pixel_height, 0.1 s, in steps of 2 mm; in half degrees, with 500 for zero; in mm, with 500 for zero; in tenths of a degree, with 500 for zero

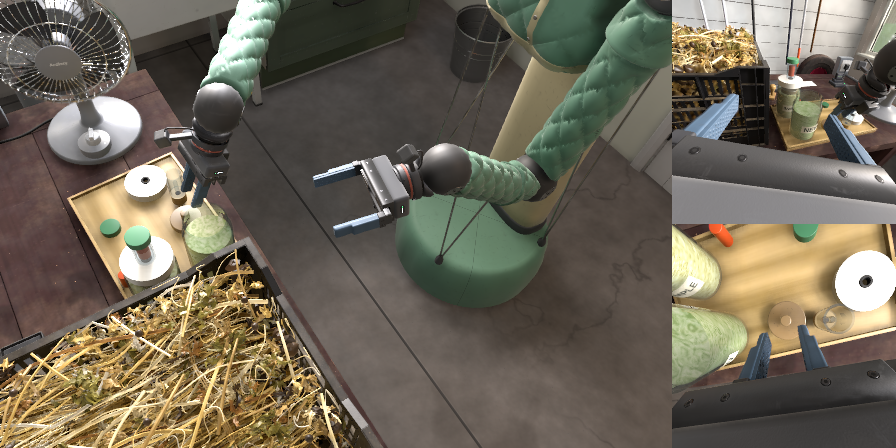R -230 897 676, -33 92 -22, -55 0 83, 35. L 38 750 555, -94 13 -31, -29 14 95, 110. Base. Camera 1771, 5 82 57, 100 -6 0

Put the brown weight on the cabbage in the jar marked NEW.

R187196434501504498500 L330203511 B500500500
